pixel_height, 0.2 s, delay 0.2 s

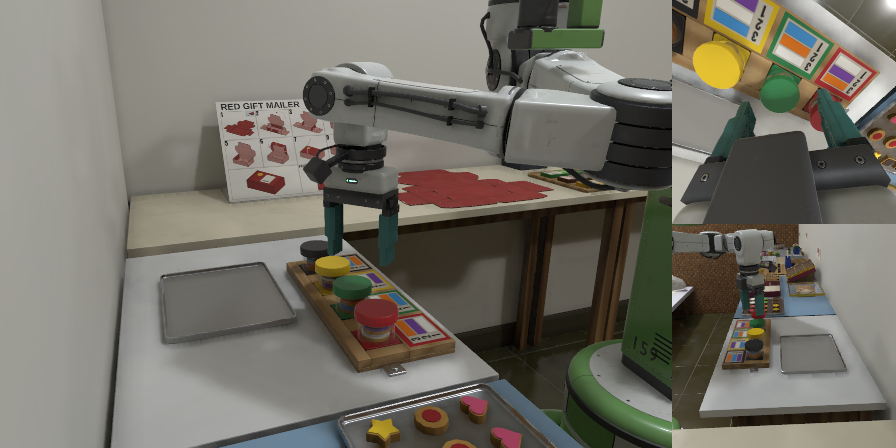R 33 262 713, 0 100 0, 85 0 -52, 75. Base. Camera 372, 0 30 96, 100 1 0

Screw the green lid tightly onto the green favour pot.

R386234130500500500500 B500500500
